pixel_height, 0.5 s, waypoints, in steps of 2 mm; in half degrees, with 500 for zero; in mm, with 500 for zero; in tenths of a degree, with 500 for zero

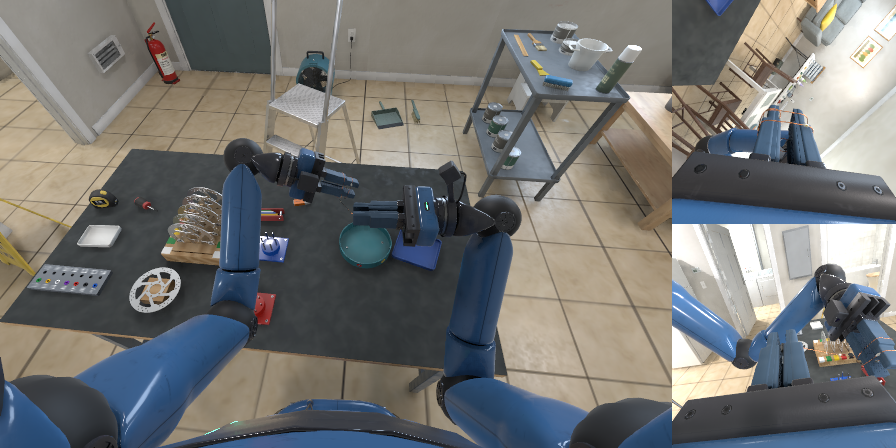R 41 402 316, -100 4 7, 7 0 100, 8. L 31 467 440, 94 34 -3, 32 -85 42, 14. Base. Camera 1642, 0 81 59, 100 0 0

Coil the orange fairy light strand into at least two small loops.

R371154642500499501492 L348197584500501500501 B500500500
